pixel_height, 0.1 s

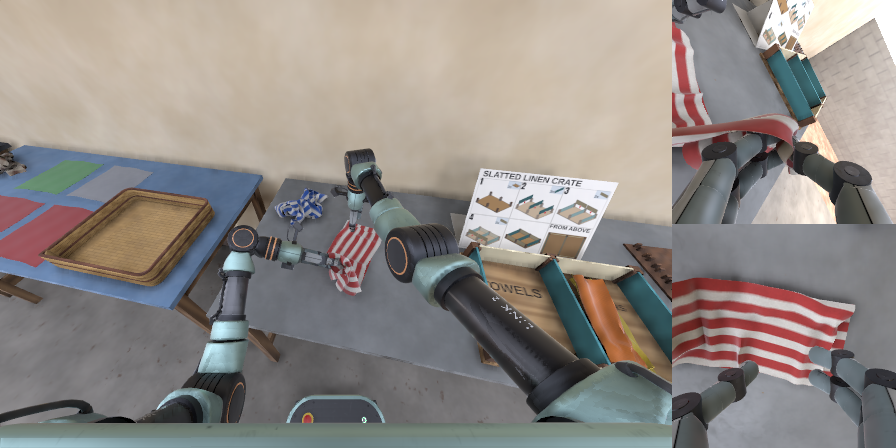R 64 577 531, 0 100 -1, 22 1 98, 45, tips 0 -32 145, 12 30 147, -12 30 147. L -7 521 329, 94 35 -3, 27 -77 -57, 0, tips 0 5 145, 12 -5 147, -12 -4 146. Base. Head 0 48. Camera 716, 0 74 67, 100 0 0

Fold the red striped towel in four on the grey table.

R353220139500500500501t500500500i500500500m500501500 L332261194t500471481i500523486m500524487 B515446552
